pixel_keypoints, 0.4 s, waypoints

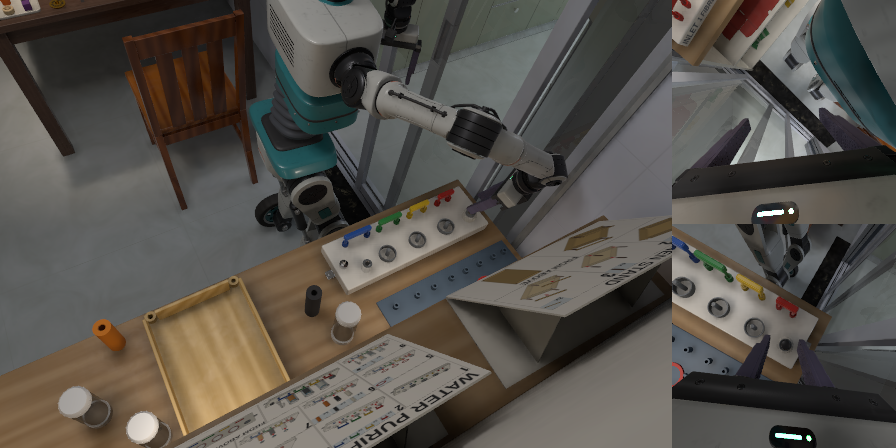R 396 -60 1310, -39 25 89, 63 -63 46, 51. L 144 -440 1390, -9 52 85, -99 -17 0, 128. Base. Camera 1164, 9 -52 -85

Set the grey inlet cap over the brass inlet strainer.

R650463469616502469639491468 L555226500523271500572283500 B500500500
